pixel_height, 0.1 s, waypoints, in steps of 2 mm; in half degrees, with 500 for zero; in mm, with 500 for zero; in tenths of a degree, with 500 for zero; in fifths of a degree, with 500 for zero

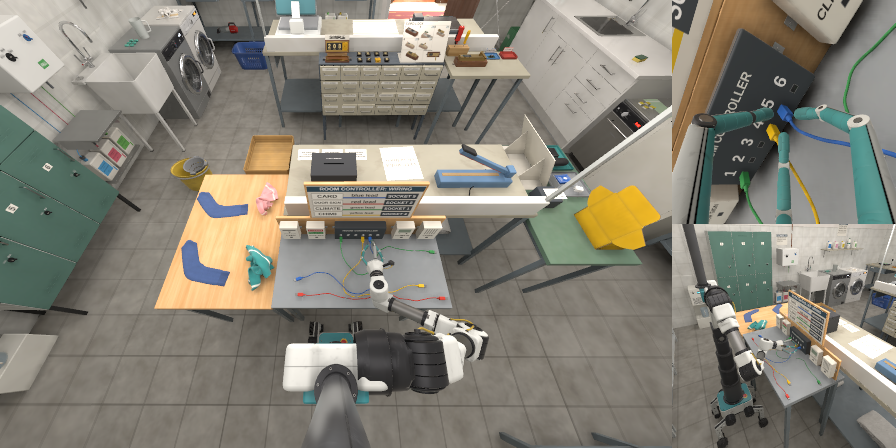R 184 1095 495, 1 41 91, -1 91 -41, 31, tips 0 -22 200, 19 11 199, -19 11 199. Base. Head 0 60. Camera 2020, 0 87 50, 100 0 0

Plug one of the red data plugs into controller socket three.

R387257474496547504500t500501500i501501500m500500500 B500501500 E501501
